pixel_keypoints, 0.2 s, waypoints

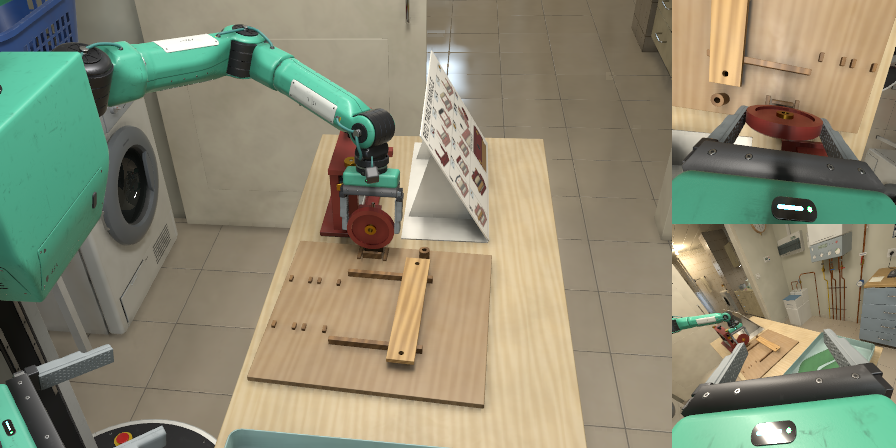R -207 170 699, 79 -27 55, 60 54 -60, 110. L 74 2 1493, 1 92 40, -98 -7 20, 99. Base. Camera 984, -7 -80 -60

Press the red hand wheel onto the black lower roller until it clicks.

R162837500263692500318827500 L533386477507467478559472479 B500500500
